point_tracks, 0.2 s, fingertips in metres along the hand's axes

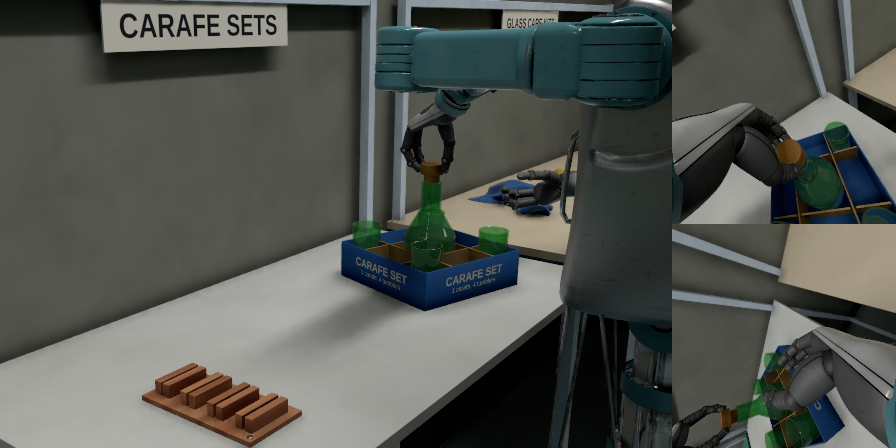R 374 -82 1617, -91 -9 -41, -39 53 75, 44, tips 15 17 124, 21 76 125, 4 77 125. L 184 -114 1485, 12 90 42, 80 17 -58, 35, tips 15 -21 124, 21 -71 125, 3 -71 125. Base. Camera 506, 1 -97 -26
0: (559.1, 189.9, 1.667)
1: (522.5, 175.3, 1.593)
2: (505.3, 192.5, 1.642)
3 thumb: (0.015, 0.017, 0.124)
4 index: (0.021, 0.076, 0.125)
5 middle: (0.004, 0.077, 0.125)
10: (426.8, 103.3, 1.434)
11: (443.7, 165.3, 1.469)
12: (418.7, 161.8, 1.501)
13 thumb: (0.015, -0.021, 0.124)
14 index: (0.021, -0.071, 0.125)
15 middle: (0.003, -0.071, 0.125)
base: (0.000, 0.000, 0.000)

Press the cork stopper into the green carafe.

0: (559.1, 189.8, 1.666)
1: (522.6, 175.1, 1.593)
2: (505.3, 192.5, 1.641)
4 index: (0.021, 0.075, 0.125)
10: (426.5, 107.7, 1.436)
11: (440.1, 169.0, 1.475)
12: (421.7, 166.3, 1.499)
13 thumb: (0.018, -0.051, 0.115)
14 index: (0.020, -0.051, 0.119)
15 middle: (0.004, -0.062, 0.123)
